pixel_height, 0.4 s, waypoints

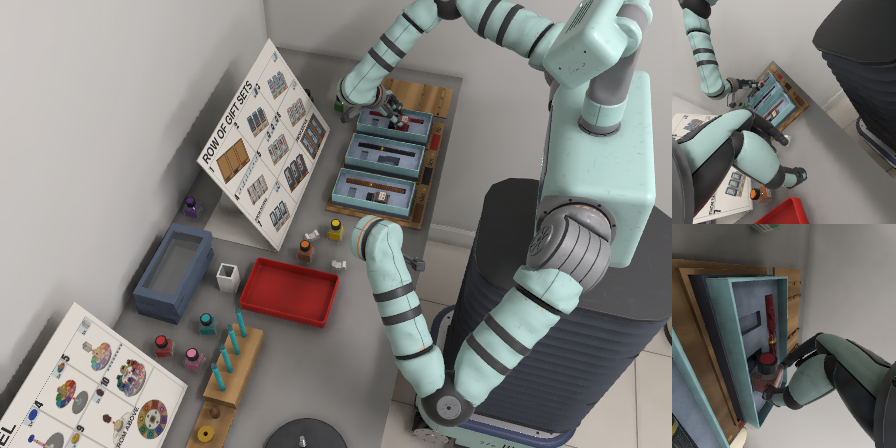R 165 1081 1175, 65 73 -21, 18 12 98, 16, tips 14 19 105, 14 59 105, 5 38 53. L 96 995 684, 0 100 0, -19 0 -98, 23, tips 13 -14 104, 13 -64 105, 6 -37 62. Base. Camera 1142, 0 79 61, 100 0 0

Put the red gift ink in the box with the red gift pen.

R399120056507499490485t501521494i502480493m500500500 L385254147500500500499t500500500i500500500m500500500 B500500500
